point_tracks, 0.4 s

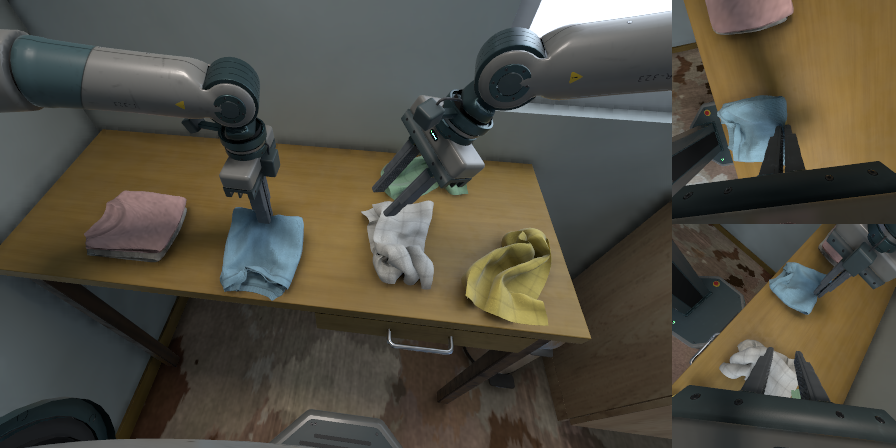R 88 -45 568, -42 51 75, -35 -86 38, 39. L -140 -18 645, 0 61 79, 16 -78 60, 4. Base. Head 7 53. Camera 1413, 0 -60 -80
0: (430.2, 150.3, 0.478)
1: (392.8, 211.3, 0.557)
2: (379.0, 183.2, 0.580)
10: (251.6, 168.5, 0.550)
11: (265.4, 209.0, 0.652)
12: (262.0, 218.4, 0.638)
base: (0.000, 0.000, 0.000)
head: (0.122, 0.920)

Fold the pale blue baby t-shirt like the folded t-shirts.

0: (430.2, 150.2, 0.478)
1: (392.9, 211.2, 0.557)
2: (379.0, 183.2, 0.580)
10: (250.2, 166.2, 0.541)
11: (264.1, 208.5, 0.642)
12: (261.1, 216.4, 0.630)
head: (0.120, 0.919)
